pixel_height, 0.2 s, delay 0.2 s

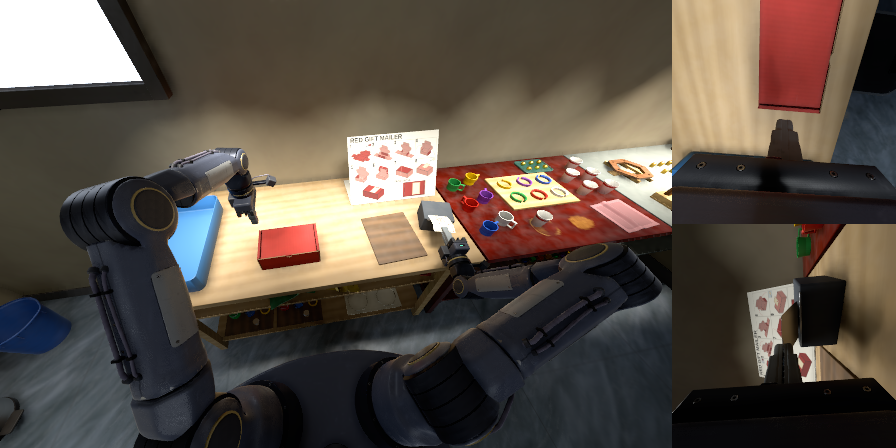R 399 637 525, -2 0 100, 0 100 0, 0. L -272 552 501, 0 100 0, 17 0 -98, 0. Base. Head -9 49. Camera 741, 0 75 66, 100 0 0

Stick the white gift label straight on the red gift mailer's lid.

R420227143498483500501 L253219189 B500500500
